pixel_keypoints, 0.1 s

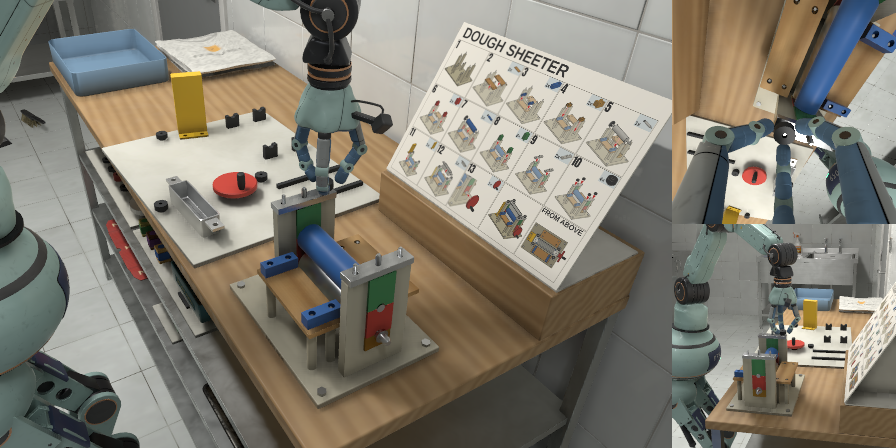R -14 -69 910, -4 83 56, -92 20 -35, 29, tips 0 -22 146, 20 12 146, -20 11 147. Base. Camera 660, 2 -83 -56

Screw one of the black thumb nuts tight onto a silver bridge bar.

R492314498500416508478437487t500500500i500500500m500500500 B500500500
